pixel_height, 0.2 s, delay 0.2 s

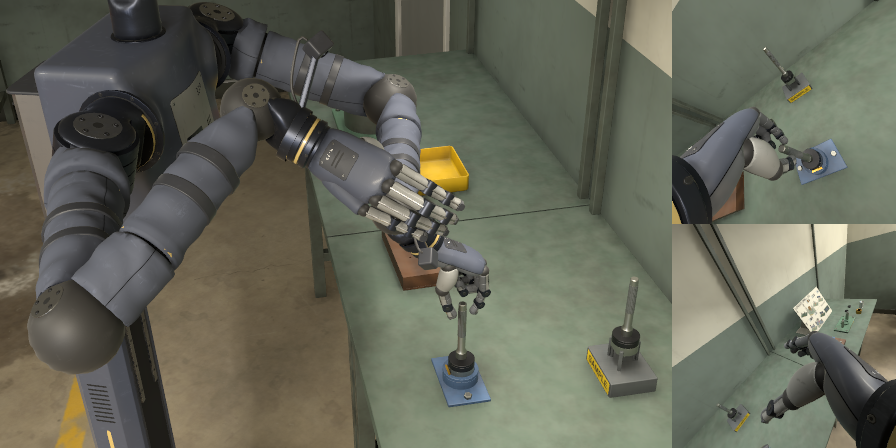R 78 517 907, 72 60 35, 46 -3 -89, 96, tips 15 -12 123, 21 106 124, 4 106 125, -13 107 122, -28 104 102. L 159 871 1131, 0 100 -1, -98 0 -22, 10, tips 16 -29 124, 15 -66 125, 6 -43 74, -10 -40 66, -22 -39 60. Base. Camera 1023, -3 53 85, 100 5 0

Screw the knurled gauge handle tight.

R424187506 L462308151502469500499t500500500i500500500m500500500r500500500l501500499 B500500500
